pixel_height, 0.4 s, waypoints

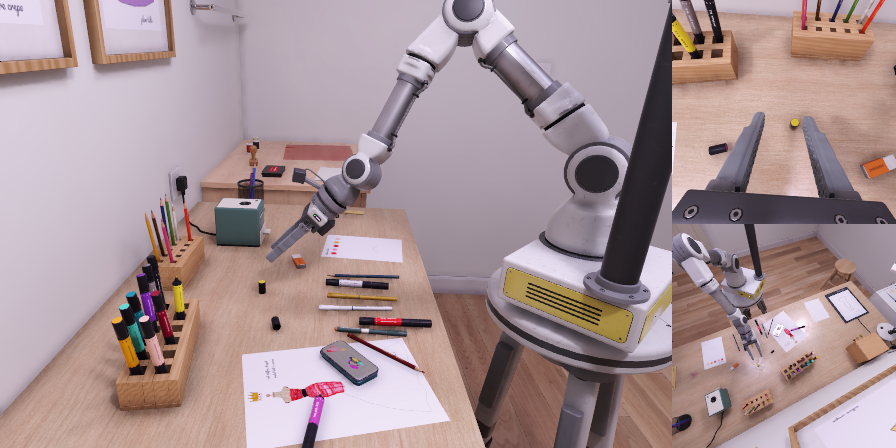R -114 410 885, -70 71 2, 5 2 100, 44. Camera 522, 1 36 93, 100 -3 0

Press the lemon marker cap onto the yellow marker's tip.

R268267060502501494500
